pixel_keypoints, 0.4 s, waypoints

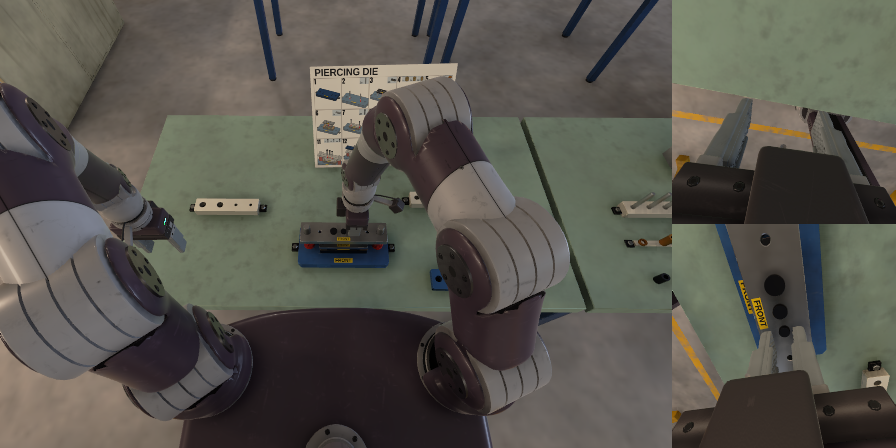R 46 8 842, -1 48 88, 1 -88 48, 19. L -384 47 745, 0 49 87, 100 -1 0, 63. Base. Head -1 61. Camera 1730, 0 -48 -88

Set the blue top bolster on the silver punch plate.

R561469446554531441552487466 L301490500348530500311530499 B500500500 E500500
